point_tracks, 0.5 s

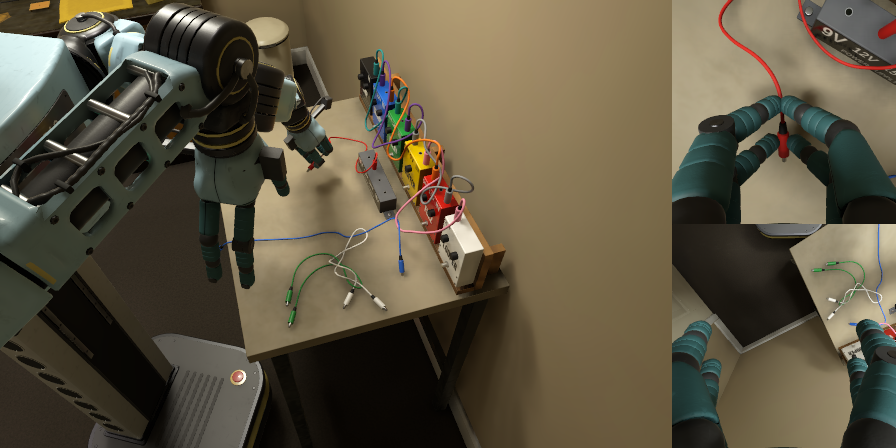R -98 3 570, 4 62 78, 23 -77 60, 112, tips 19 -66 131, 19 66 131, -19 66 131, -19 -66 131. L -41 -159 1167, 28 41 87, 69 54 -48, 0, tips 19 4 132, 19 -8 133, -19 -11 131, -19 10 131. Base. Camera 888, -4 -62 -78
0: (227.9, 147.3, 0.476)
1: (229.1, 272.9, 0.530)
2: (267.4, 183.8, 0.609)
3: (0.019, -0.066, 0.131)
4: (0.019, 0.066, 0.131)
5: (-0.019, 0.066, 0.131)
6: (-0.019, -0.066, 0.131)
10: (300.2, 125.2, 1.063)
11: (320.5, 157.0, 1.163)
12: (314.8, 152.9, 1.172)
13: (0.019, 0.004, 0.132)
14: (0.019, -0.008, 0.133)
15: (-0.019, -0.011, 0.131)
16: (-0.019, 0.010, 0.131)
base: (0.000, 0.000, 0.000)

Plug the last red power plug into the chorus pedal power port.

0: (228.2, 147.7, 0.476)
1: (229.3, 273.2, 0.530)
2: (267.6, 184.1, 0.609)
10: (294.0, 125.6, 1.089)
11: (328.0, 150.8, 1.175)
12: (324.5, 145.7, 1.187)
13: (0.019, -0.003, 0.129)
14: (0.019, 0.001, 0.129)
15: (-0.019, -0.004, 0.129)
16: (-0.019, 0.004, 0.129)
